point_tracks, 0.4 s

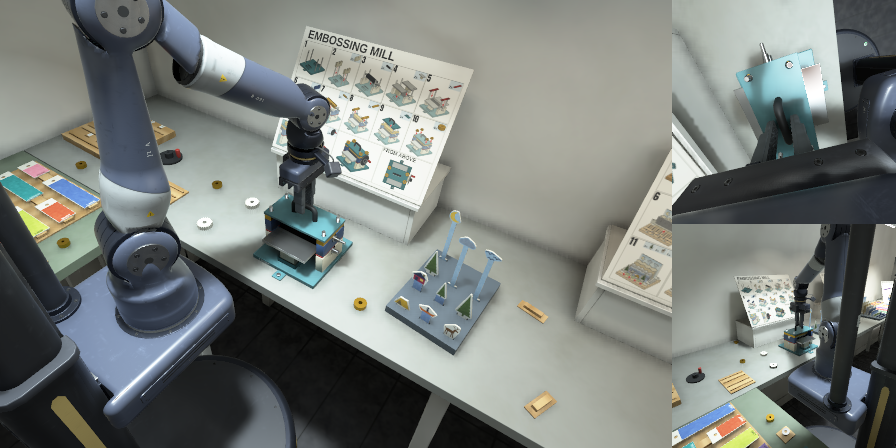R -68 -43 902, -6 74 67, -54 54 -65, 21. Base. Camera 702, 5 -75 -66
0: (304.2, 155.7, 0.822)
1: (309.0, 198.3, 0.915)
2: (297.8, 208.0, 0.888)
base: (0.000, 0.000, 0.000)

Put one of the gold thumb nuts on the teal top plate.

0: (304.2, 154.0, 0.819)
1: (309.1, 197.0, 0.912)
2: (297.9, 206.6, 0.886)
